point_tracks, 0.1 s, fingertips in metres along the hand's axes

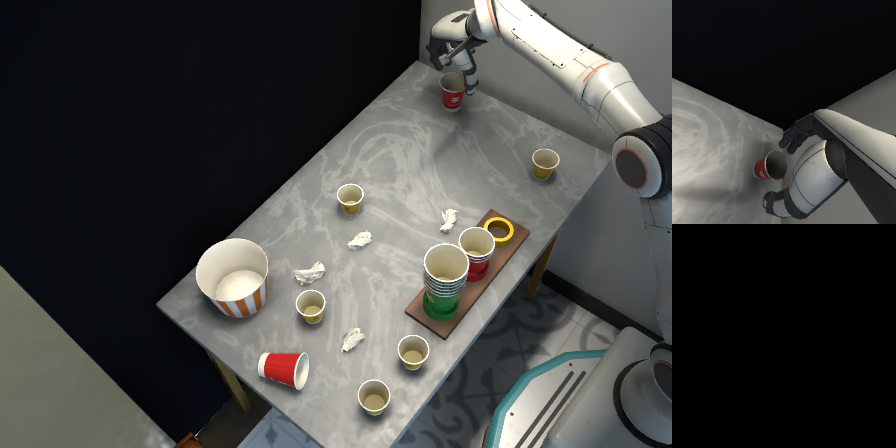R 271 -339 1444, 23 49 84, -47 -70 54, 83, tips 21 14 177, 33 118 178, 9 118 178, -14 57 94, -30 56 85. Base. Camera 1152, -7 -56 -82
0: (450.8, 33.7, 1.343)
1: (468.2, 86.4, 1.416)
2: (442.2, 60.2, 1.472)
3 thumb: (0.021, 0.014, 0.177)
4 index: (0.033, 0.118, 0.178)
5 middle: (0.009, 0.118, 0.178)
6 ring: (-0.014, 0.057, 0.094)
7 little: (-0.030, 0.056, 0.085)
base: (0.000, 0.000, 0.000)

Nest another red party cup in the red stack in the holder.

0: (447.6, 32.5, 1.376)
1: (464.0, 84.4, 1.449)
2: (441.9, 56.9, 1.505)
4 index: (0.033, 0.119, 0.178)
6 ring: (-0.014, 0.057, 0.093)
